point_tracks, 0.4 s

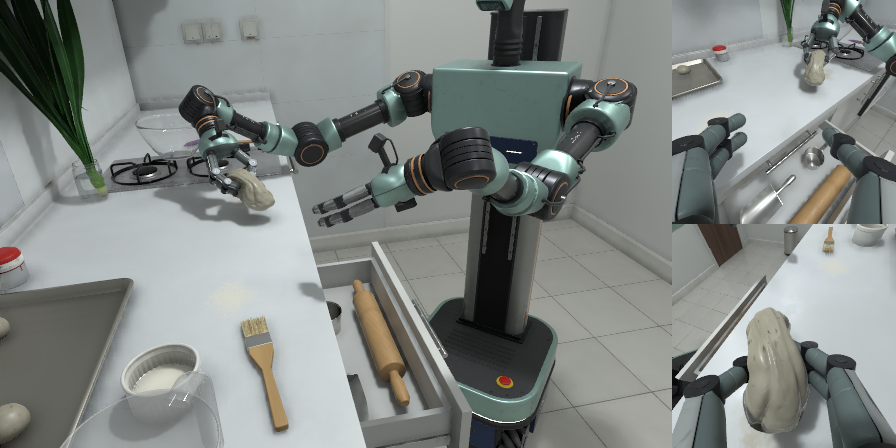R -215 -84 1027, 47 83 -29, -82 29 -49, 21, tips 0 -29 145, 12 8 146, -12 11 146. L 6 -33 792, -76 25 60, 51 -35 79, 84, tips 0 51 145, 12 -50 147, -12 -49 147. Camera 707, -5 -90 -44
0: (216.2, 142.3, 1.063)
1: (245.9, 182.7, 1.037)
2: (228.8, 187.2, 1.017)
3: (0.000, -0.029, 0.145)
4: (0.012, 0.008, 0.146)
5: (-0.012, 0.011, 0.146)
10: (397.7, 182.6, 0.720)
11: (352.9, 194.4, 0.833)
12: (322.2, 214.0, 0.751)
13: (0.000, 0.051, 0.145)
14: (0.012, -0.050, 0.147)
15: (-0.012, -0.049, 0.147)

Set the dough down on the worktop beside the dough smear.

0: (214.6, 146.1, 1.064)
1: (241.2, 187.3, 1.035)
2: (230.3, 190.3, 1.022)
3: (0.000, -0.022, 0.143)
4: (0.012, 0.001, 0.144)
5: (-0.012, 0.006, 0.144)
10: (397.9, 182.5, 0.720)
11: (353.1, 194.3, 0.833)
12: (322.4, 214.1, 0.751)
15: (-0.012, -0.050, 0.147)
